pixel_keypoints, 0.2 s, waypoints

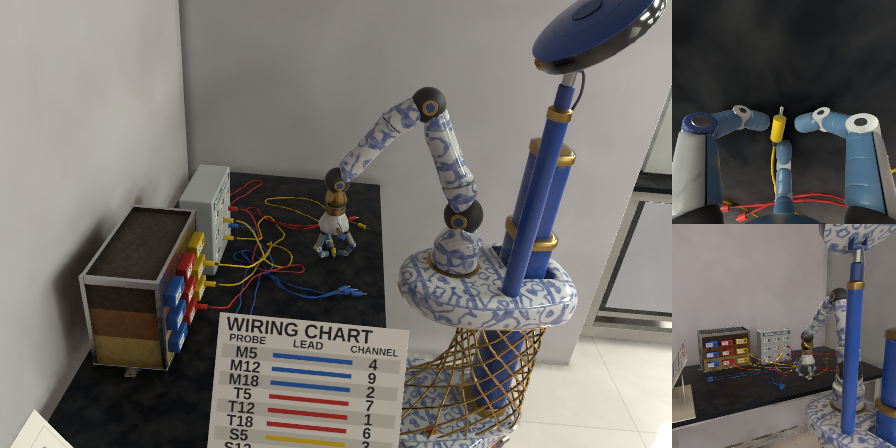R -14 90 1813, -7 85 52, -96 -21 20, 30, tips 0 -26 132, 19 11 132, -19 11 132. Base. Camera 990, 7 -86 -50

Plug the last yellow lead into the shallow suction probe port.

R497490499501542500489538499t500503501i499500501m502500501 B500500500
